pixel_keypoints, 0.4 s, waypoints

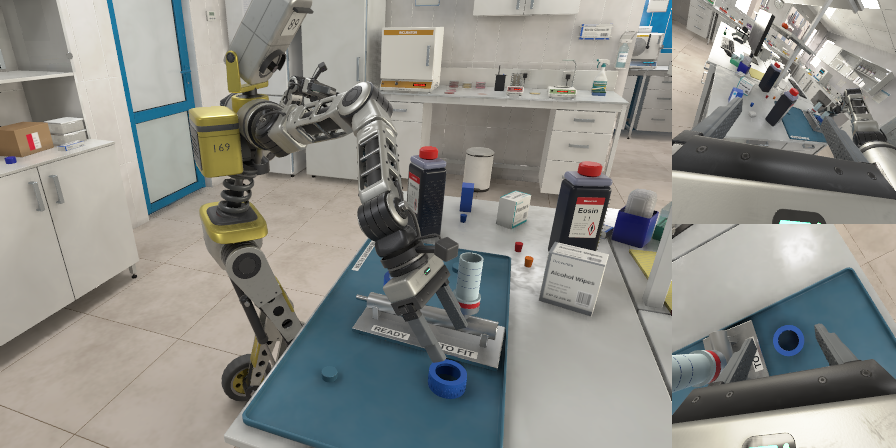R 171 171 680, 48 87 3, -56 34 -76, 82. L 10 -425 1469, 70 35 -63, -66 -4 -75, 110. Camera 532, -1 -91 -41

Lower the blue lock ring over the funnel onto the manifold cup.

R573623537621694534596751538 L478298500489299500514314500
